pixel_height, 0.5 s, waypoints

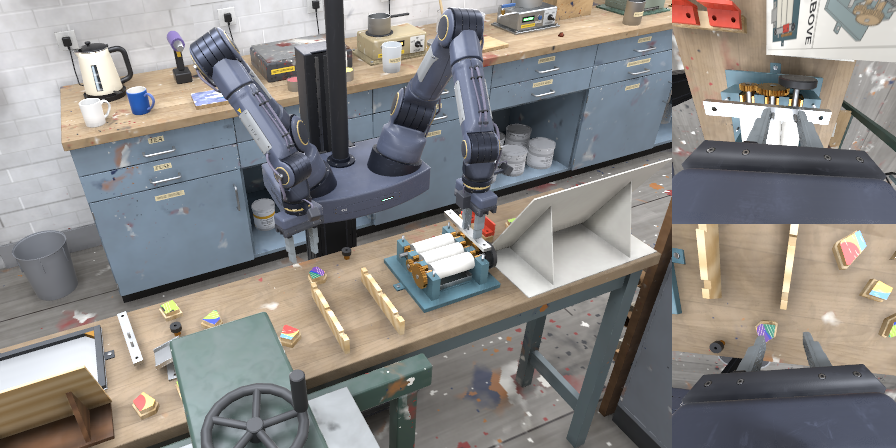R -119 849 1115, 4 99 -10, -81 -2 -58, 53. L 301 823 1154, 0 100 0, 38 0 -93, 37. Base. Camera 964, -3 57 82, 100 5 0

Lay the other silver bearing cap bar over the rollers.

R254267114512558502500 L471229137500500500463 B500500500
